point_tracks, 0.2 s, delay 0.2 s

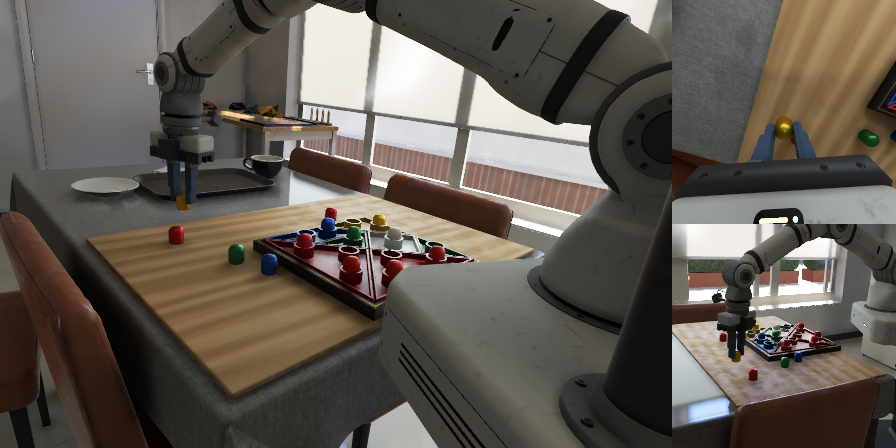R -297 -54 825, -9 94 32, 93 20 -32, 25. Camera 321, 9 -94 -32
0: (180.8, 132.6, 0.787)
1: (172.9, 193.0, 0.833)
2: (191.8, 197.1, 0.818)

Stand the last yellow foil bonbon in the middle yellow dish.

0: (242.2, 135.6, 0.810)
1: (231.9, 194.5, 0.855)
2: (250.5, 198.2, 0.841)
